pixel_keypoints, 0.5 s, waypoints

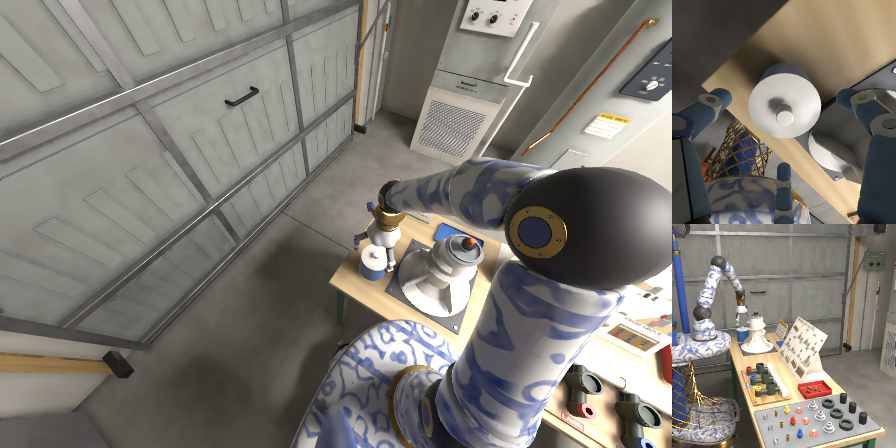R 131 82 702, 0 57 82, 99 14 -10, 115, tips 0 -65 147, 57 33 147, -57 33 147. Base. Camera 1483, 0 -57 -82

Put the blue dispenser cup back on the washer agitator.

R543528604516549590558559590t500500500i500500500m500500500
